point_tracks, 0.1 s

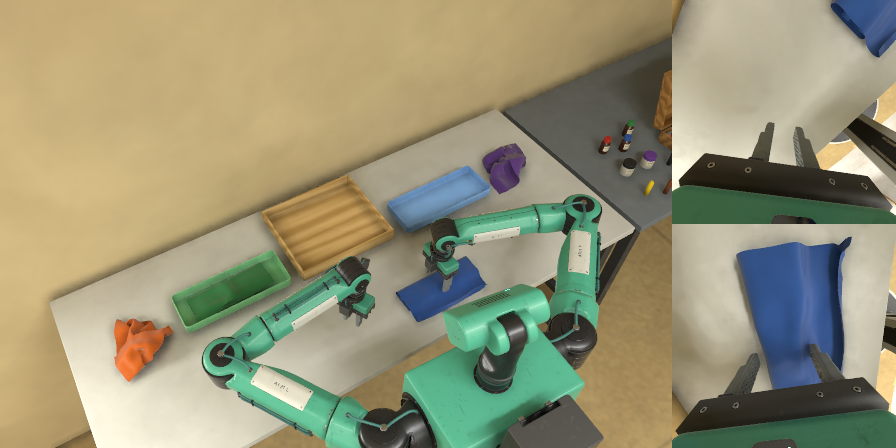R 305 162 1861, 3 64 77, 51 65 -57, 73. L 46 260 1704, 2 64 77, 85 40 -35, 29. Base. Camera 1566, -2 -64 -77
0: (440.5, 252.8, 1.769)
1: (427.3, 266.3, 1.887)
2: (445.9, 288.0, 1.834)
10: (351.9, 293.1, 1.612)
11: (359.4, 321.3, 1.696)
12: (344.2, 313.3, 1.713)
base: (0.000, 0.000, 0.000)

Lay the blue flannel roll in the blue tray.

0: (440.4, 253.9, 1.772)
1: (427.3, 267.3, 1.890)
2: (445.9, 289.0, 1.838)
